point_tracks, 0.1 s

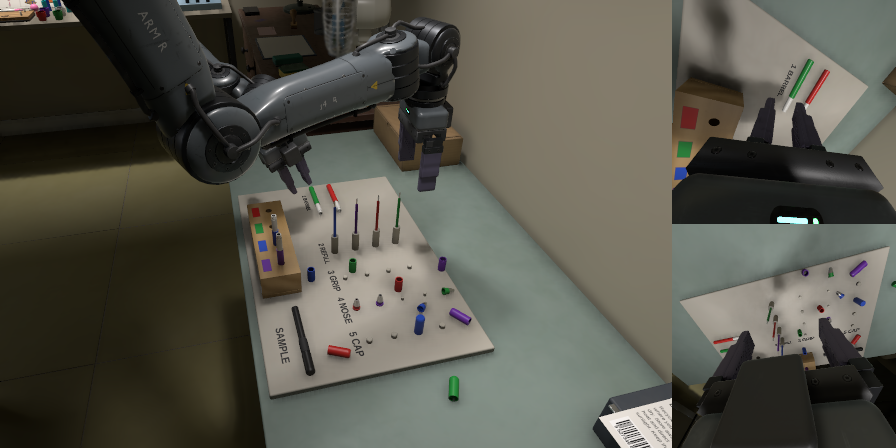R 139 -97 841, 0 80 60, 20 59 -78, 94. L -79 -89 1024, 26 65 71, 82 -54 20, 27. Base. Camera 1409, 0 -80 -60
0: (422.8, 101.3, 0.769)
1: (404.7, 151.6, 0.885)
2: (426.7, 184.3, 0.796)
10: (277.9, 136.7, 0.939)
11: (306.8, 175.2, 1.028)
12: (288.3, 186.9, 1.019)
base: (0.000, 0.000, 0.000)

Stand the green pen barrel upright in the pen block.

0: (422.8, 101.5, 0.768)
1: (404.7, 151.9, 0.884)
2: (426.7, 184.7, 0.795)
10: (305.4, 138.2, 0.959)
11: (320.9, 179.6, 1.053)
12: (300.4, 185.4, 1.044)
